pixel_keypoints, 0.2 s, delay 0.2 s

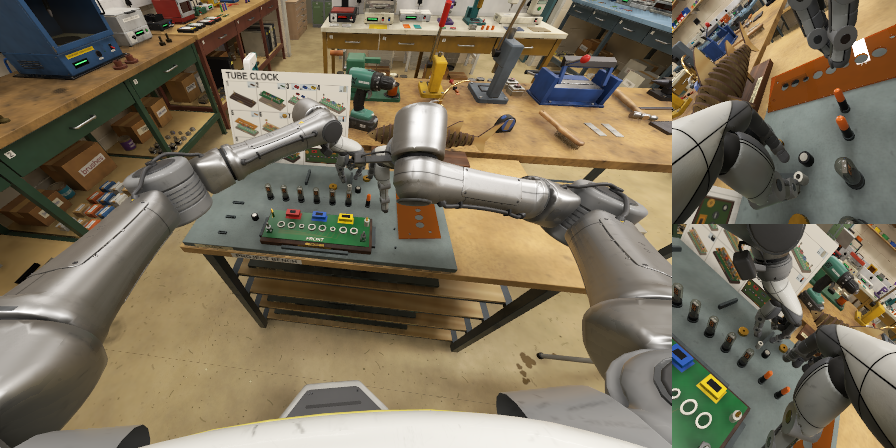R 102 -84 585, 0 64 77, -6 -76 64, 104, tips 9 -10 133, 24 111 135, 6 112 135, -11 112 131. L 45 -147 753, 0 64 76, -92 30 -26, 12, tips 15 -31 135, 17 -71 135, 7 -47 80, -11 -43 71. Base. Head -4 50. Camera 554, 0 -64 -77

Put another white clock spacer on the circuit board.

R548382500544468516537429486t503516501i500489500m500481500r500483500 L514386518509437516518433516t500500500i500500500m500500500r500500500 B500500500
